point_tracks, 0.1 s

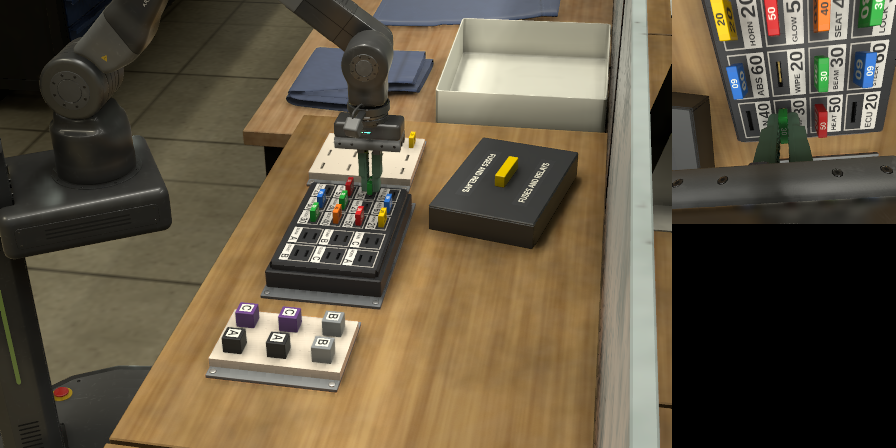R 60 -69 1906, 4 87 50, -97 -8 22, 8. Base. Camera 963, -4 -87 -50
0: (368.1, 117.9, 1.847)
1: (378.0, 182.9, 1.903)
2: (362.0, 181.8, 1.909)
base: (0.000, 0.000, 0.000)

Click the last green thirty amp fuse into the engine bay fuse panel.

0: (367.5, 124.0, 1.852)
1: (375.1, 188.5, 1.910)
2: (363.6, 187.7, 1.914)
